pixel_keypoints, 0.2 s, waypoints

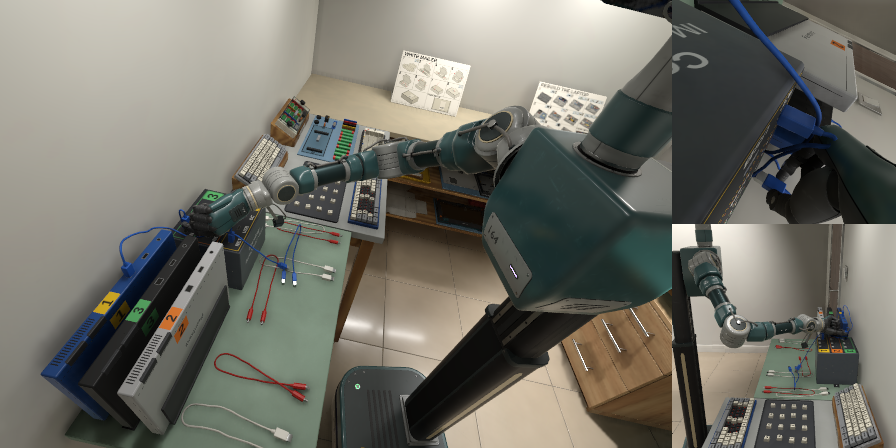R -335 -8 710, -98 0 17, -12 70 -71, 3, tips 17 33 124, 16 59 125, 7 45 63, -10 43 56, -22 41 51. Base. Camera 716, 16 -72 -68

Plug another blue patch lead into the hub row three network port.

R403495506356492501352500508t502509497i502490496m500500500r500500500l500500500 B500500500
